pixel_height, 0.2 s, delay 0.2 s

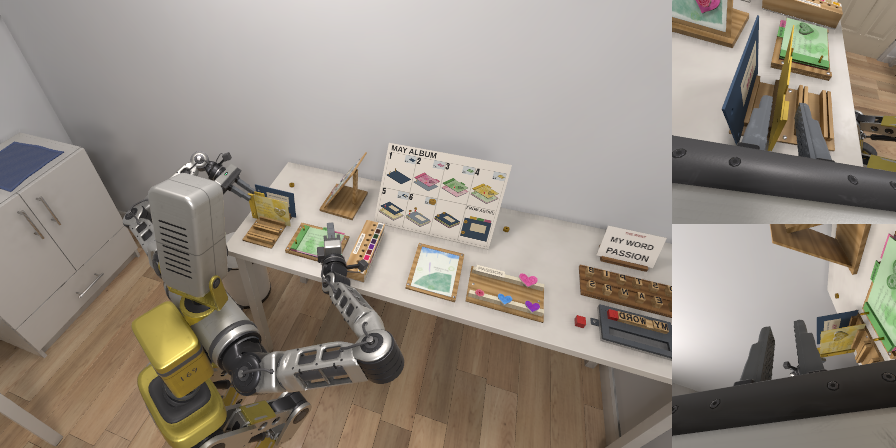R -32 874 854, -8 1 100, 2 100 -1, 23. L -332 953 1120, 81 49 -30, -35 0 -94, 26. Base. Camera 1079, -1 70 71, 100 2 0

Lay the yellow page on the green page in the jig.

R331226221501496502500 L249195116500500501500 B500500500
